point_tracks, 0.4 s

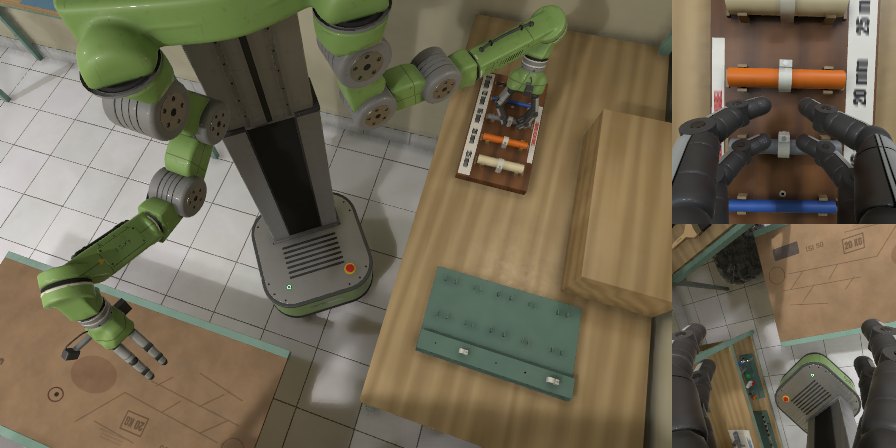R -440 274 961, 13 66 74, -82 -35 45, 126, tips 18 -74 147, 18 74 147, -18 74 147, -18 -74 147. L 487 -288 1223, -7 72 69, -94 -27 20, 22, tips 18 19 146, 18 -19 147, -18 -19 146, -18 19 146. Base. Camera 1094, -7 -41 -91
0: (104.6, 322.1, 0.872)
1: (154.2, 365.9, 0.928)
2: (113.0, 333.4, 0.994)
3: (0.018, -0.074, 0.147)
4: (0.018, 0.074, 0.147)
5: (-0.018, 0.074, 0.147)
6: (-0.018, -0.074, 0.147)
10: (526.8, 77.9, 1.141)
11: (503.4, 117.4, 1.227)
12: (518.7, 120.8, 1.219)
13: (0.018, 0.019, 0.146)
14: (0.018, -0.019, 0.147)
15: (-0.018, -0.019, 0.146)
16: (-0.018, 0.019, 0.146)
base: (0.000, 0.000, 0.000)

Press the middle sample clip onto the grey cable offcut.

0: (104.5, 322.4, 0.872)
1: (154.2, 366.1, 0.928)
2: (113.0, 333.7, 0.994)
10: (525.9, 85.0, 1.124)
11: (503.0, 118.5, 1.228)
12: (518.1, 122.0, 1.220)
14: (0.018, -0.018, 0.147)
